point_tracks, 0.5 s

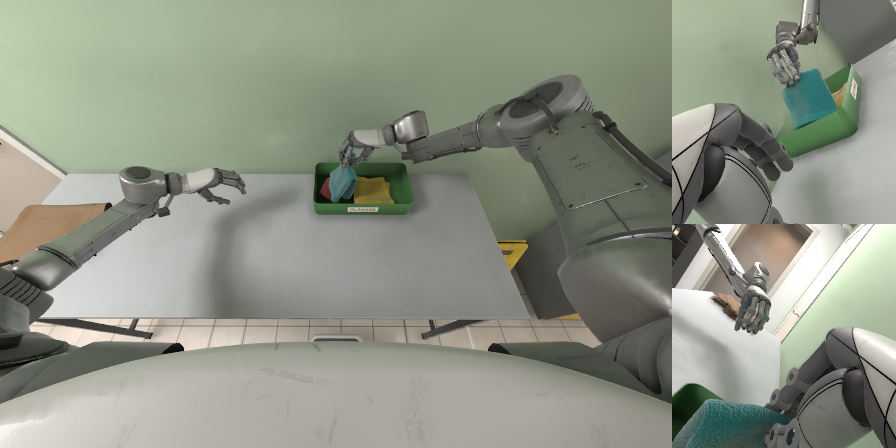R 36 -207 762, -48 47 74, -88 -26 -41, 5, tips 16 35 134, 26 55 136, 6 57 137, -11 52 131. L -337 -93 739, 39 31 87, -80 59 15, 51, tips 13 -17 134, 24 -84 135, 6 -84 135, -12 -84 132. Base. Head 0 57. Camera 1495, 0 -54 -84
0: (366.2, 135.4, 0.673)
1: (348.6, 163.4, 0.767)
2: (342.4, 160.7, 0.757)
3: (0.016, 0.035, 0.134)
4: (0.026, 0.055, 0.136)
5: (0.006, 0.057, 0.137)
6: (-0.011, 0.052, 0.131)
10: (199.5, 177.1, 0.635)
11: (225.1, 201.2, 0.744)
12: (240.6, 188.2, 0.734)
13: (0.013, -0.017, 0.134)
14: (0.024, -0.084, 0.135)
15: (0.006, -0.084, 0.135)
16: (-0.012, -0.084, 0.132)
base: (0.000, 0.000, 0.000)
head: (0.001, 0.999)

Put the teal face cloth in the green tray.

0: (382.3, 139.2, 0.684)
1: (363.3, 166.5, 0.778)
2: (358.5, 164.5, 0.771)
3: (0.019, 0.058, 0.127)
4: (0.021, 0.041, 0.130)
5: (0.006, 0.047, 0.132)
10: (199.4, 177.2, 0.635)
11: (224.9, 201.3, 0.745)
12: (240.5, 188.3, 0.734)
head: (0.002, 0.998)
